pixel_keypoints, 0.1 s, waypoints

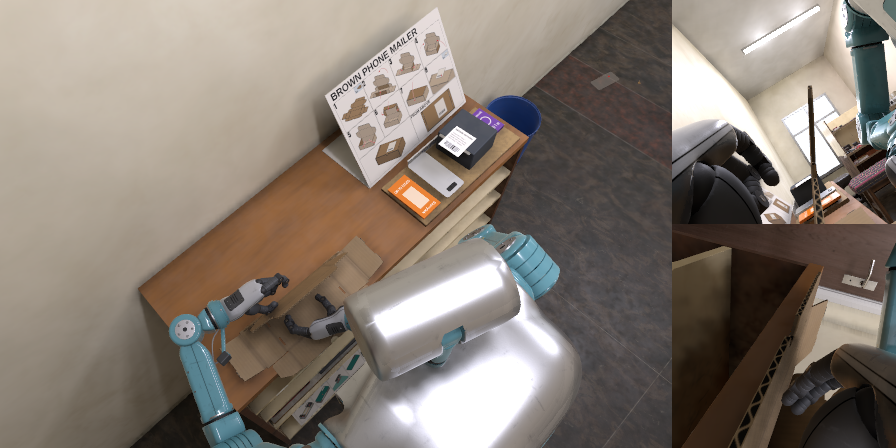R -75 214 1268, -56 -33 76, -77 55 -33, 73, tips 9 2 124, 17 91 125, 4 91 125. L -119 159 1169, 72 1 69, -44 78 45, 29, tips 16 -16 107, 16 -78 108, 6 -44 74. Base. Camera 1223, -6 -47 -88

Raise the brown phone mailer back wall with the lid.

R496663506486610507454647506t506500501i504501500m500500500 L403616518444618515451599518t500500500i500500500m499500500 B500500500
